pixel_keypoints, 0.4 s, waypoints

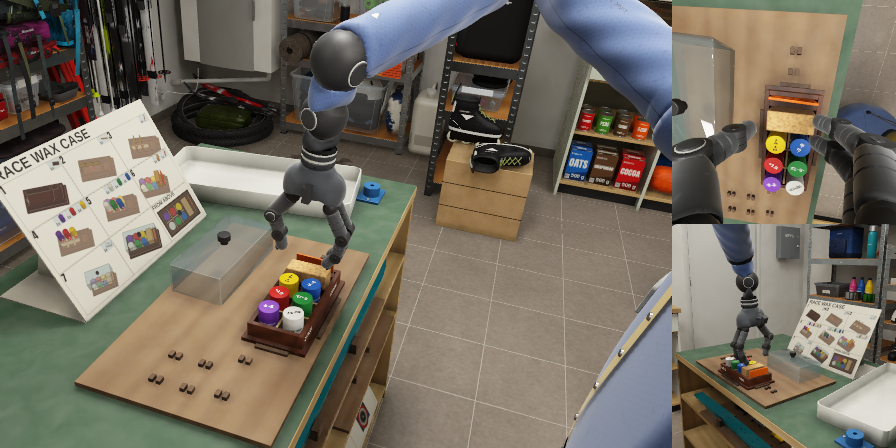R -55 43 1050, -14 83 54, 95 27 -17, 72, tips 0 -48 176, 15 47 178, -15 47 178. Camera 687, 6 -86 -51

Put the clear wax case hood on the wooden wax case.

R467441496434507494463523514t500518500i500481500m500481500
